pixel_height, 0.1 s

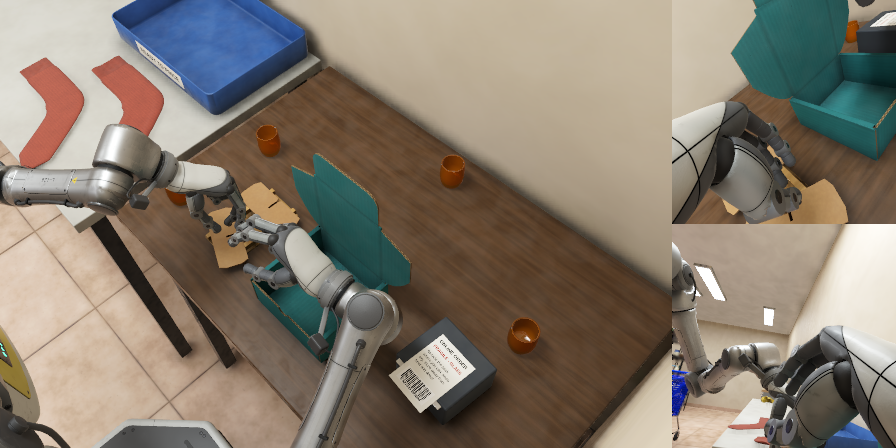R -203 818 521, -84 44 33, -20 -81 56, 36, tips 14 25 134, 26 77 135, 7 77 135, -11 43 71. L -273 926 660, 11 98 -17, -95 5 -30, 15, tips 16 -32 134, 26 -72 135, 7 -55 135, -11 -44 72. Base. Camera 1022, -6 82 57, 100 7 0

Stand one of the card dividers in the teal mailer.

R244254204500500500501t500500499i500500500m501500500r500500500 L225223096500500500495t501496500i500504500m500500500r500500500
